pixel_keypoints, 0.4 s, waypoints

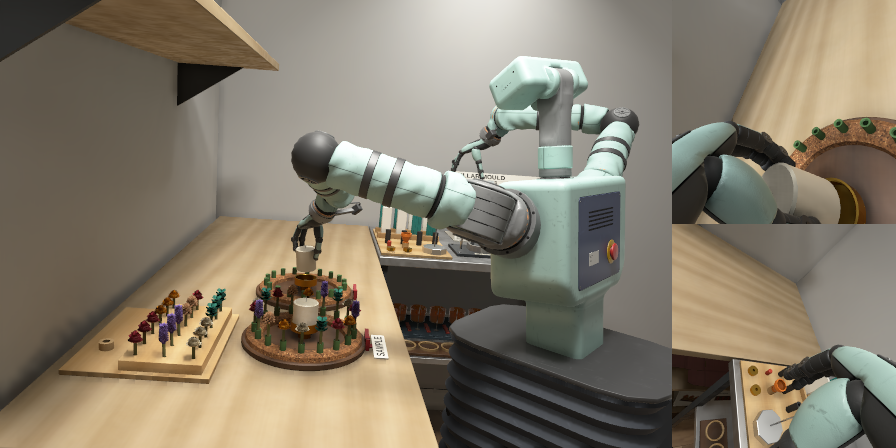R 394 -149 1627, -7 98 19, -72 -18 67, 81, tips 13 -10 103, 18 89 104, 3 90 105. L -70 74 1363, -6 98 19, 71 18 -68, 42, tips 13 -12 104, 20 -65 105, 6 -68 105. Base. Camera 454, 7 -98 -20

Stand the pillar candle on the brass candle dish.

R634365500644428500615422500 L476475505478548506465541499t500487498i499502501m500509498 B500500500
